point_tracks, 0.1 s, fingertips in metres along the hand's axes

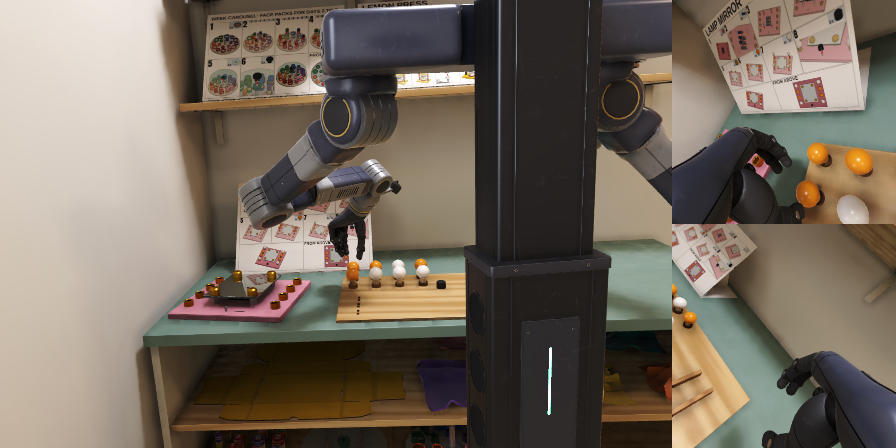R 542 -85 1271, 1 94 33, -34 -31 89, 50, tips 15 14 124, 24 79 126, 6 79 125, -10 41 66, -22 39 60. L 41 76 1381, 6 98 21, 66 12 -75, 42, tips 15 -18 124, 24 -75 125, 6 -76 125, -10 -40 66, -21 -39 59. Base. Camera 460, -6 -98 -20
0: (564.4, 138.9, 1.231)
1: (568.4, 191.7, 1.240)
2: (547.7, 184.5, 1.302)
3 thumb: (0.015, 0.014, 0.124)
4 index: (0.024, 0.079, 0.126)
5 middle: (0.006, 0.079, 0.125)
6 ring: (-0.010, 0.041, 0.066)
7 little: (-0.022, 0.039, 0.060)
10: (347.9, 207.1, 1.356)
11: (358.5, 253.6, 1.357)
12: (342.6, 249.9, 1.404)
13 thumb: (0.015, -0.018, 0.124)
14 index: (0.024, -0.075, 0.125)
15 middle: (0.006, -0.076, 0.125)
16 ring: (-0.010, -0.040, 0.066)
17 little: (-0.021, -0.039, 0.059)
base: (0.000, 0.000, 0.000)

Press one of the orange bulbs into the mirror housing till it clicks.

0: (564.5, 138.9, 1.231)
1: (568.4, 191.7, 1.240)
2: (547.8, 184.6, 1.302)
4 index: (0.024, 0.080, 0.126)
10: (348.0, 214.5, 1.359)
11: (358.5, 260.9, 1.361)
12: (342.7, 257.0, 1.407)
14 index: (0.024, -0.074, 0.125)
15 middle: (0.007, -0.075, 0.125)
